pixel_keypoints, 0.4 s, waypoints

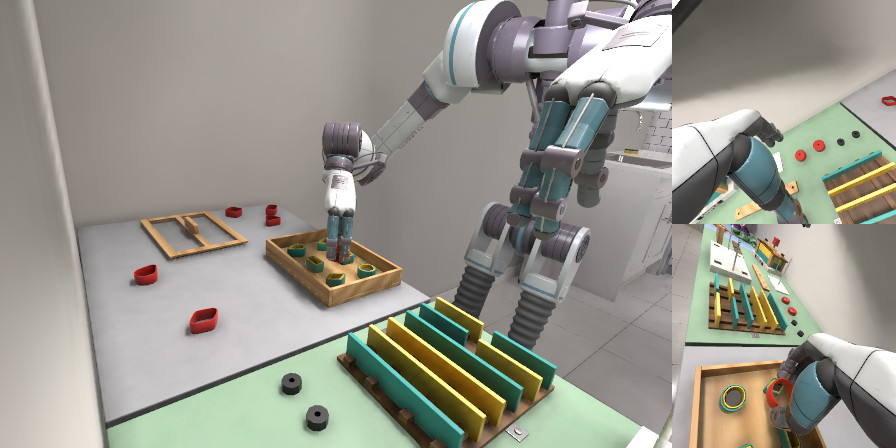R 7 53 822, -8 94 34, -10 33 -94, 44, tips 21 25 153, 34 89 154, 9 89 154. L 221 -22 358, -7 94 34, 78 -16 61, 119, tips 22 14 152, 30 -130 154, 6 -130 154. Base. Camera 416, 7 -94 -34

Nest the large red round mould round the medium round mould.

R537463529531532520530544538t501508499i499495499m500497498 L765263499751451499693477498 B500500500
